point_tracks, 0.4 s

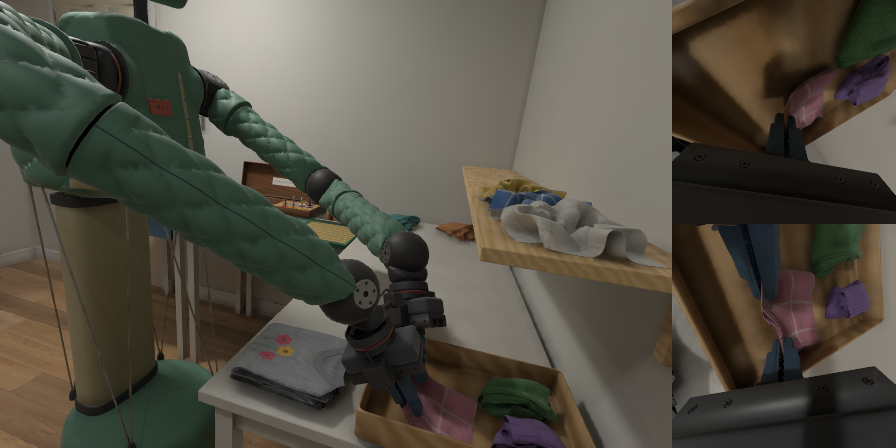R 113 271 531, 46 86 21, 83 -35 -43, 3. L 137 253 601, 3 94 -34, 62 -29 -73, 3. Base. Camera 1213, 8 -96 -25
0: (375.4, 341.2, 0.506)
1: (403.7, 406.1, 0.536)
2: (418.0, 404.1, 0.526)
10: (408.8, 300.7, 0.642)
11: (421.6, 373.0, 0.593)
12: (410.7, 372.7, 0.610)
base: (0.000, 0.000, 0.000)

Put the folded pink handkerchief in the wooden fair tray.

0: (371.1, 347.7, 0.509)
1: (398.5, 412.2, 0.539)
2: (411.8, 410.7, 0.529)
10: (405.1, 306.5, 0.646)
11: (415.6, 378.9, 0.601)
12: (406.4, 378.1, 0.615)
